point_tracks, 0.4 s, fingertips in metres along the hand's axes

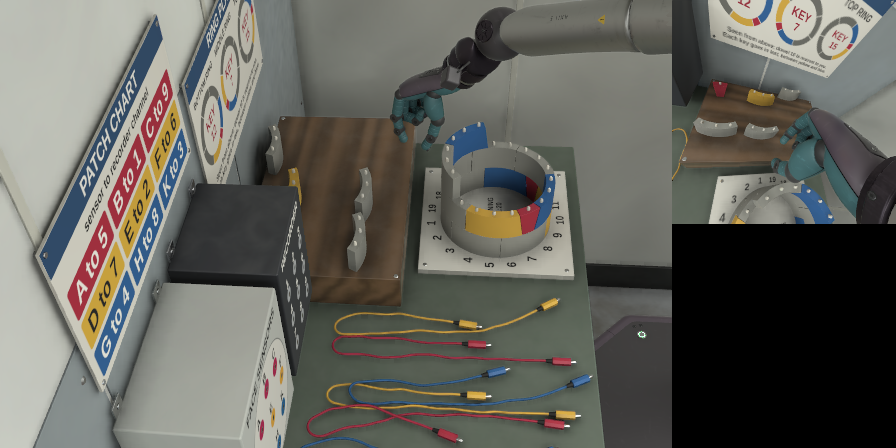R 128 -139 1407, -3 81 59, -85 -34 41, 14, tips 15 26 125, 15 67 125, 7 43 74, -10 41 66, -21 39 59. Base. Camera 1064, -7 -70 -71
0: (420.6, 70.6, 1.336)
1: (423.0, 140.7, 1.400)
2: (404.5, 134.6, 1.414)
3 thumb: (0.015, 0.026, 0.125)
4 index: (0.015, 0.067, 0.125)
5 middle: (0.007, 0.043, 0.074)
6 ring: (-0.010, 0.041, 0.066)
7 little: (-0.021, 0.039, 0.059)
base: (0.000, 0.000, 0.000)

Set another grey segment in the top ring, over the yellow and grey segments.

0: (384.8, 106.8, 1.303)
1: (396.1, 167.0, 1.385)
2: (375.3, 164.0, 1.393)
3 thumb: (0.015, 0.025, 0.125)
7 little: (-0.021, 0.040, 0.060)
